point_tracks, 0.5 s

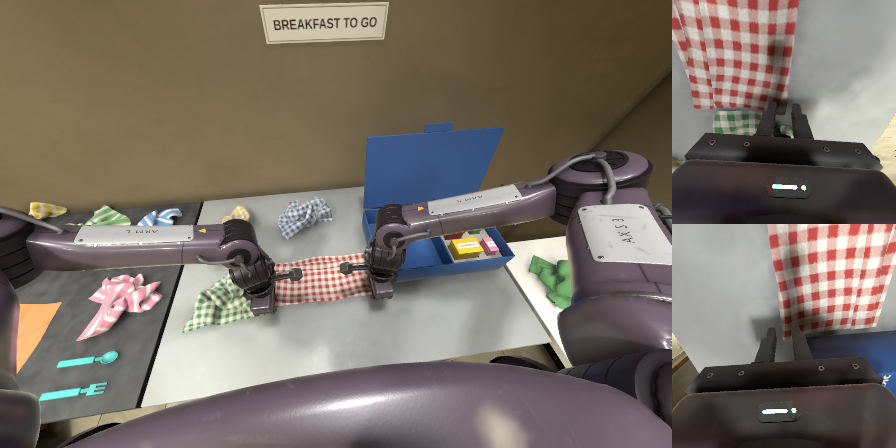R 109 193 657, -1 62 78, -13 -78 62, 22. L -178 222 635, 0 62 79, 13 78 -61, 22. Base. Head -8 52. Camera 668, 0 -61 -79
0: (379.1, 270.6, 0.563)
1: (374.2, 296.4, 0.644)
2: (370.9, 282.6, 0.670)
10: (260.6, 284.9, 0.540)
11: (271.3, 309.5, 0.622)
12: (271.9, 294.6, 0.648)
base: (0.000, 0.000, 0.000)
head: (-0.139, 0.906)

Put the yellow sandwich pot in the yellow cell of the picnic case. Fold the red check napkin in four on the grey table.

0: (378.2, 273.0, 0.572)
1: (373.5, 298.1, 0.653)
2: (370.2, 284.4, 0.679)
10: (261.7, 287.1, 0.550)
11: (272.2, 311.0, 0.632)
12: (272.7, 296.4, 0.657)
